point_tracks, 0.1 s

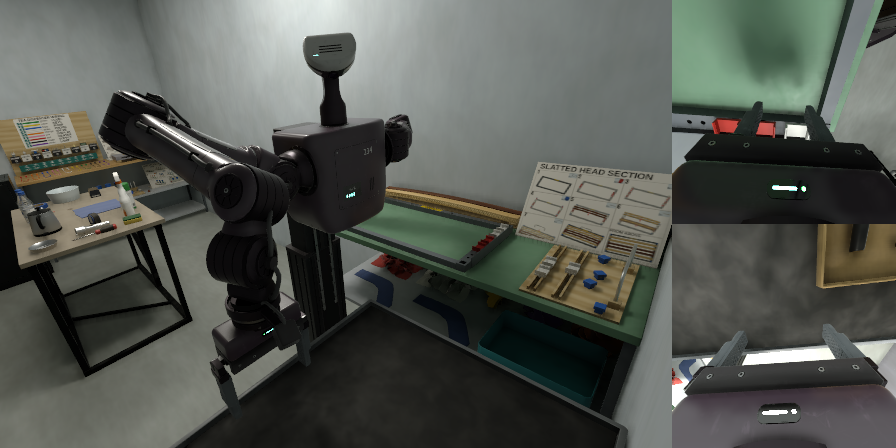R -95 230 489, 9 91 40, -72 34 -60, 110. L 47 -95 1608, 8 91 41, -73 34 -60, 60. Base. Camera 1441, -9 -91 -40
0: (255.7, 314.1, 0.441)
1: (305.1, 353.9, 0.528)
2: (230.6, 409.0, 0.450)
10: (343.0, 179.5, 1.558)
11: (338.8, 205.8, 1.584)
12: (350.5, 200.9, 1.632)
base: (0.000, 0.000, 0.000)

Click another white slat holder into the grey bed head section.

0: (256.4, 314.3, 0.440)
1: (305.7, 354.0, 0.528)
2: (231.1, 409.1, 0.450)
10: (355.4, 180.0, 1.534)
11: (350.9, 206.7, 1.559)
12: (362.4, 201.7, 1.607)
